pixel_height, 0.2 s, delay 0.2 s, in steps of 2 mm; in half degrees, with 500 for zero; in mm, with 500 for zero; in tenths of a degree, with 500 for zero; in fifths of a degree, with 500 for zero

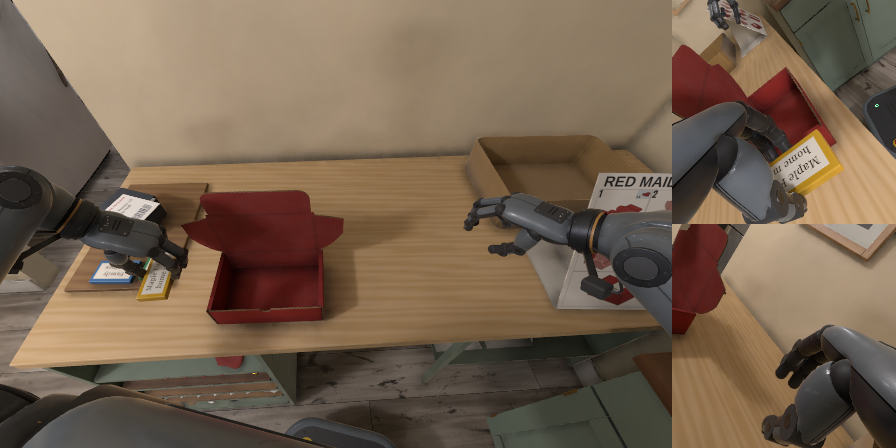R 276 420 324, -25 93 28, -59 -38 72, 41, tips 17 18 123, 26 76 124, 6 76 124, -13 40 67. L -333 468 277, -1 100 1, -99 -1 -11, 45, tips 16 -16 123, 26 -77 124, 6 -78 124, -14 -43 56. Base. Head 12 50. Camera 1409, 0 77 64, 100 0 0

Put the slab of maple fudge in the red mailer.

R483235494500500500501t500500500i500500500m500500500r500500501 L209270466500501499485t502481497i499510498m500509498r500500500 B500500500
